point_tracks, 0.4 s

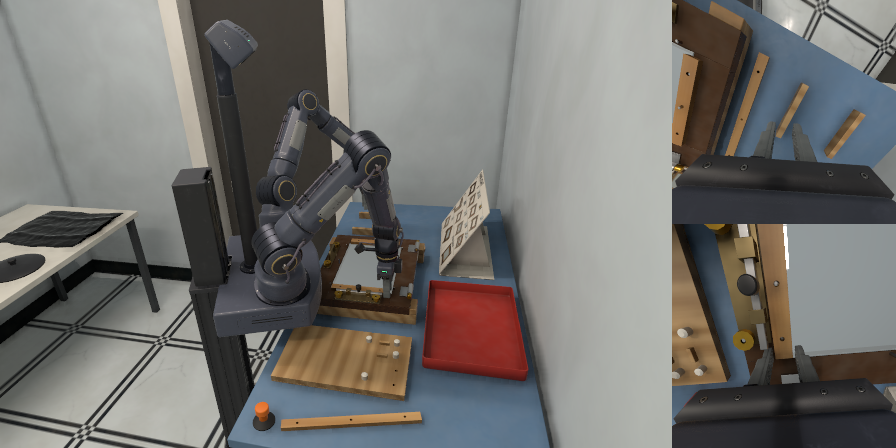R 165 212 1398, 7 89 45, 24 -45 86, 31. L 123 -79 1830, 6 89 45, -12 -44 89, 24. Base. Camera 907, -5 -89 -45
0: (386.0, 257.1, 1.344)
1: (385.5, 294.0, 1.376)
2: (387.7, 284.7, 1.419)
10: (363.6, 177.2, 1.777)
11: (363.5, 202.0, 1.850)
12: (365.4, 206.2, 1.811)
base: (0.000, 0.000, 0.000)

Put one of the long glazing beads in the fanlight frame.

0: (385.8, 245.3, 1.325)
1: (385.3, 282.9, 1.357)
2: (387.5, 273.9, 1.401)
10: (363.6, 177.2, 1.776)
11: (363.5, 202.0, 1.850)
12: (365.4, 206.2, 1.811)
